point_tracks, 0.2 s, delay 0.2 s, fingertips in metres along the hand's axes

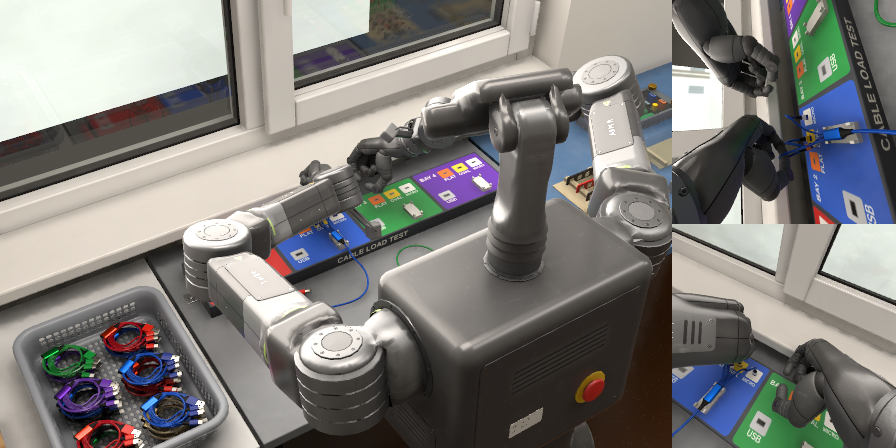R 51 -70 1698, -30 84 45, -63 -53 58, 5, tips 18 32 107, 18 62 108, 6 43 74, -10 40 66, -21 39 59. L -60 -35 1668, -60 38 70, -41 61 -68, 0, tips 18 -39 107, 19 -50 108, 7 -44 69, -10 -41 61, -22 -40 55. Base. Camera 1160, 0 -75 -67
0: (381.3, 131.8, 1.644)
1: (365.7, 190.0, 1.690)
2: (357.3, 183.5, 1.705)
3 thumb: (0.018, 0.032, 0.107)
4 index: (0.018, 0.062, 0.108)
5 middle: (0.006, 0.043, 0.074)
6 ring: (-0.010, 0.040, 0.066)
7 little: (-0.021, 0.039, 0.059)
10: (341.7, 178.2, 1.583)
11: (301.5, 207.7, 1.661)
12: (306.0, 201.5, 1.675)
13 thumb: (0.018, -0.039, 0.107)
14 index: (0.019, -0.050, 0.108)
15 middle: (0.007, -0.044, 0.069)
16 ring: (-0.010, -0.041, 0.061)
17 little: (-0.022, -0.040, 0.055)
base: (0.000, 0.000, 0.000)

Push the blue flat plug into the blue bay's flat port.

0: (381.3, 131.7, 1.644)
1: (365.7, 189.9, 1.690)
2: (357.3, 183.4, 1.705)
10: (350.5, 187.1, 1.589)
11: (300.7, 205.4, 1.658)
12: (305.3, 199.2, 1.672)
13 thumb: (0.018, -0.043, 0.105)
14 index: (0.020, -0.047, 0.106)
15 middle: (0.007, -0.044, 0.068)
17 little: (-0.021, -0.040, 0.055)
